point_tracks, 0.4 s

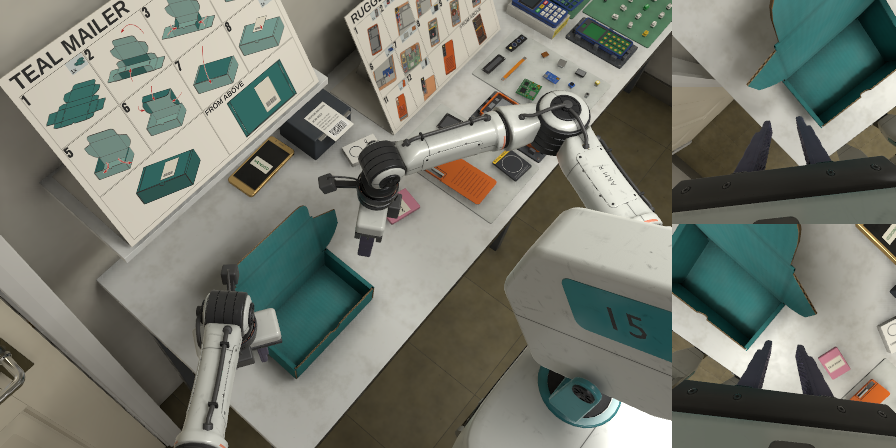R 58 28 1314, -5 47 88, 17 -87 47, 42. L -153 233 1204, -1 42 91, 96 -24 12, 42. Base. Camera 2100, 0 -48 -88
0: (372.1, 206.8, 1.208)
1: (363.3, 252.2, 1.299)
2: (368.1, 223.6, 1.328)
10: (238.5, 338.5, 1.095)
11: (264.2, 352.1, 1.208)
12: (229.1, 361.7, 1.200)
base: (0.000, 0.000, 0.000)

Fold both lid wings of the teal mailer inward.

0: (354.0, 176.3, 1.210)
1: (361.1, 223.8, 1.301)
2: (344.9, 199.4, 1.328)
10: (205.3, 317.6, 1.088)
11: (235.2, 348.7, 1.187)
12: (203.1, 335.3, 1.200)
